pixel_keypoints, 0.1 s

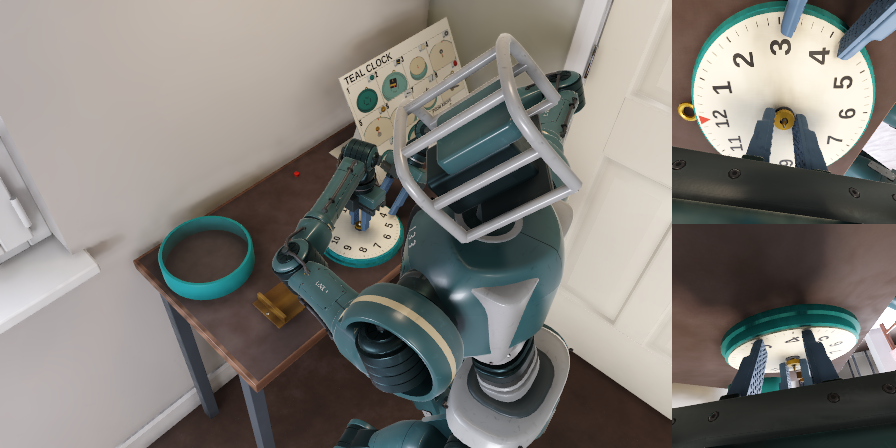R 123 -47 1477, -45 84 30, 67 54 -51, 40. L 57 -4 1435, 2 68 73, 76 47 -46, 21. Base. Camera 1093, -1 -68 -74

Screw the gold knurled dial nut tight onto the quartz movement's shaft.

R573409502539462504559483501 L523442500526503500519489501 B500500500
